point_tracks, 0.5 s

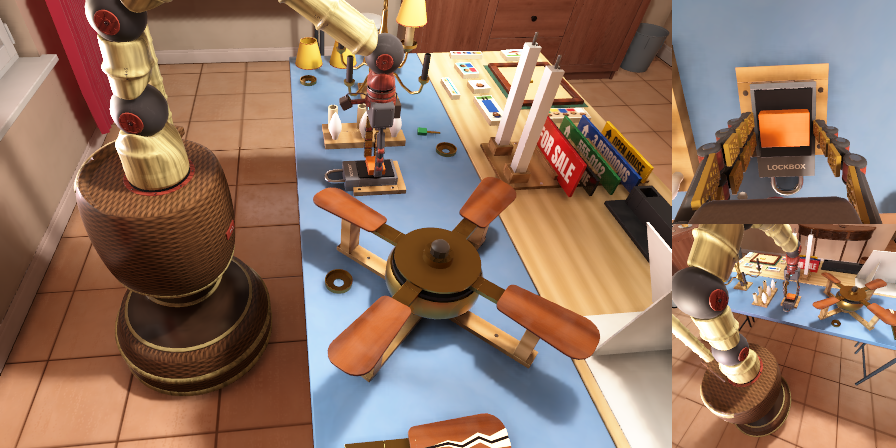R 100 -162 1170, -1 71 71, 10 70 -70, 70. Base. Camera 1530, 2 -71 -70
0: (377.9, 117.7, 1.085)
1: (371.7, 148.4, 1.202)
2: (377.4, 170.0, 1.138)
base: (0.000, 0.000, 0.000)

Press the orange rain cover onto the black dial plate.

0: (379.5, 97.2, 1.048)
1: (372.4, 128.7, 1.171)
2: (379.7, 154.8, 1.094)
